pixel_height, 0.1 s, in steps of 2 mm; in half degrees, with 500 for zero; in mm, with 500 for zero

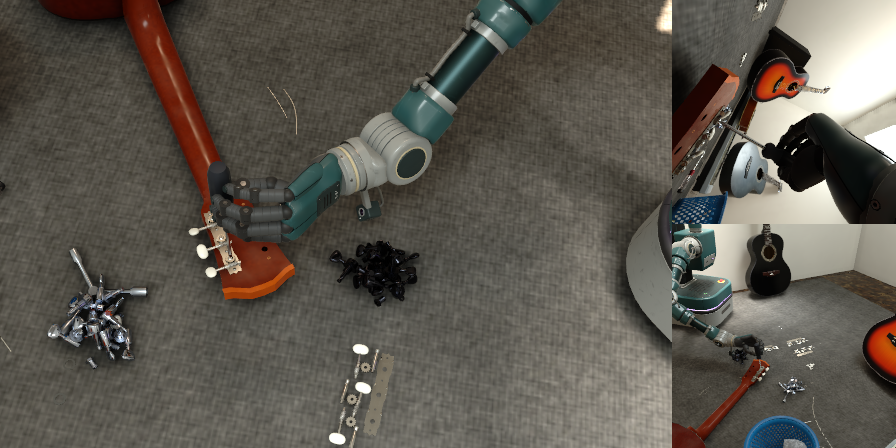R -63 848 464, -99 8 10, -12 -21 -97, 18, tips 5 29 123, 22 60 125, 4 63 126, -13 64 123, -28 59 109. Camera 1004, 7 88 46, 100 -8 0

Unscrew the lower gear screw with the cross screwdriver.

R229211071500492499485t515542480i498480491m500486494r501492497l501498499
